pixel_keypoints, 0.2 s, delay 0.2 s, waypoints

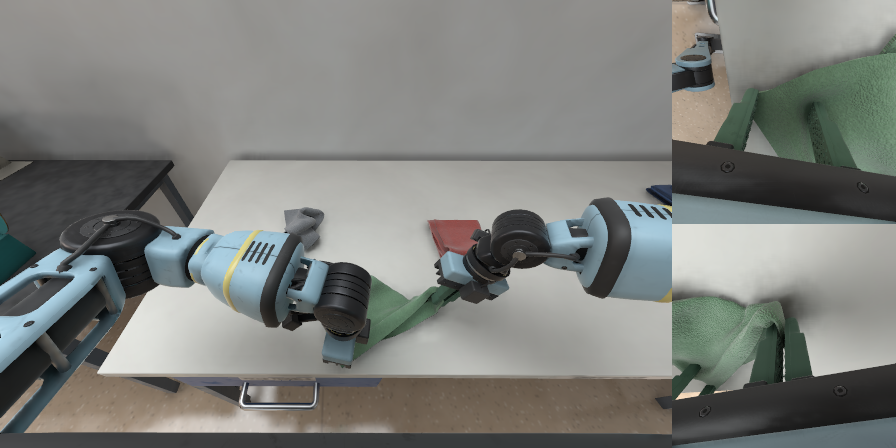R 225 162 497, -27 67 69, 95 31 7, 4. L 14 242 465, 1 69 72, 21 -71 67, 47. Base. Head 0 46. Camera 1319, 0 -70 -72

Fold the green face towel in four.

R639565502598608502605612501 L504659472508650494501710500 B500500500 E500500
